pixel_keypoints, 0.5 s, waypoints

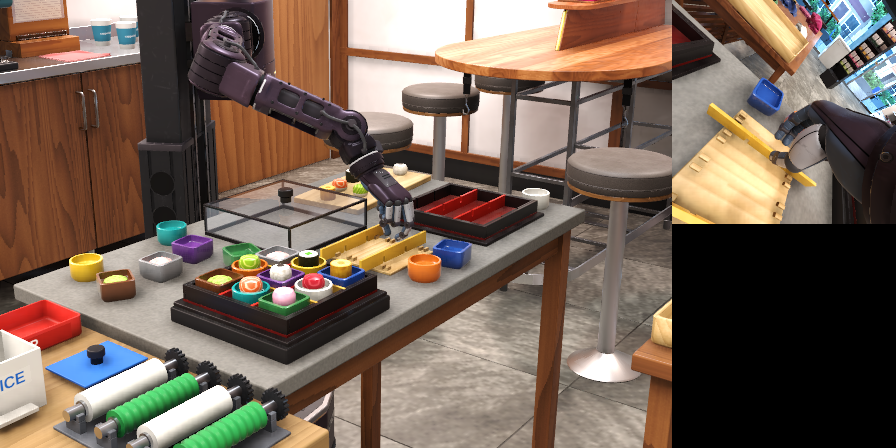R 106 14 1679, 1 95 32, 78 20 -60, 15, tips 13 25 104, 20 53 105, 5 53 105, -8 34 55, -18 33 50. Base. Camera 607, -1 -95 -32

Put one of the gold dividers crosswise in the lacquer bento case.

R558437506t500500500i500500500m500500500r500500500l500500500 B500500500
